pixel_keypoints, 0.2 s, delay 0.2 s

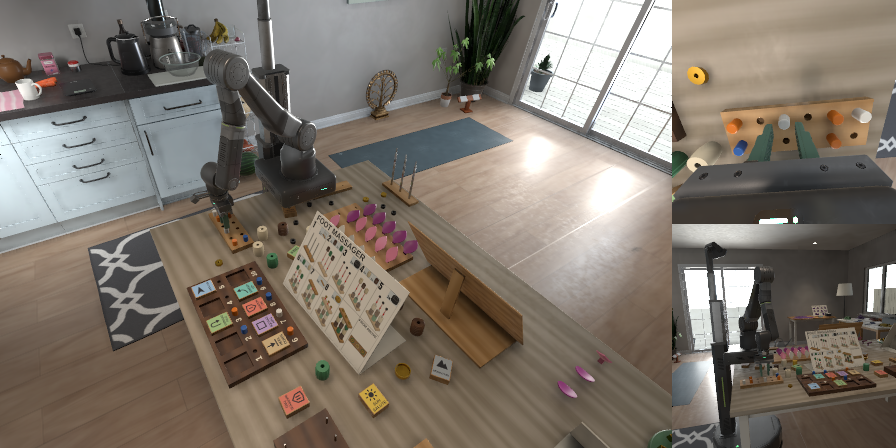R -434 -5 1483, -3 76 65, -55 -55 63, 31. Base. Camera 1042, 3 -76 -65

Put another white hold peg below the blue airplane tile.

R384461501391503501386493501 B500500500
